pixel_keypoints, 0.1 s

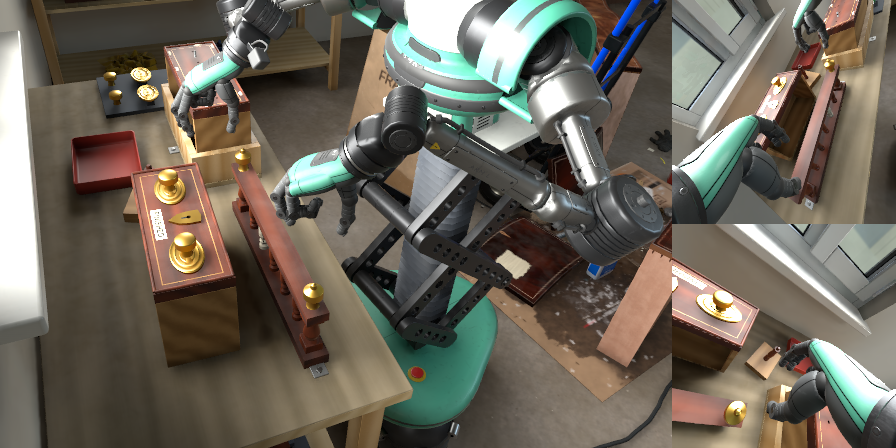R -224 -172 1092, -6 76 65, -99 5 -15, 56, tips 15 11 124, 23 80 125, 6 83 125, -10 40 66, -21 39 59. L -26 -6 855, -5 76 65, 94 26 -22, 56, tips 15 -11 124, 24 -80 125, 6 -83 125, -10 -40 66, -21 -39 60. Camera 773, 6 -76 -65

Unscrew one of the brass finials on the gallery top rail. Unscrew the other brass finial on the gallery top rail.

R376261495400358490361354501t500504500i500497500m500496500r500500500l500500500 L484398494498524484463488505t500496500i500503500m500504500r500500500l500500500
